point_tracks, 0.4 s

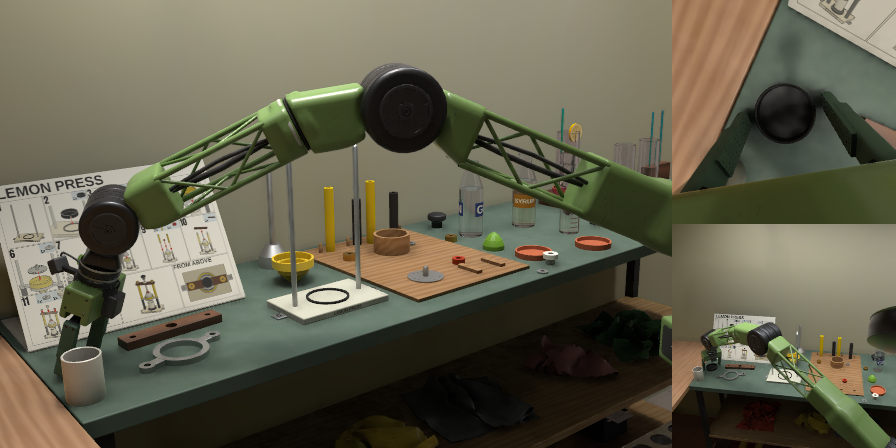R -410 211 1289, -30 90 31, 21 -25 94, 88. Base. Camera 536, -3 -97 -25
0: (93.6, 289.5, 1.252)
1: (59.6, 369.9, 1.238)
2: (94.2, 342.2, 1.340)
base: (0.000, 0.000, 0.000)

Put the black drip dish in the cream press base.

0: (93.3, 289.7, 1.252)
1: (63.1, 367.2, 1.249)
2: (90.7, 345.1, 1.330)
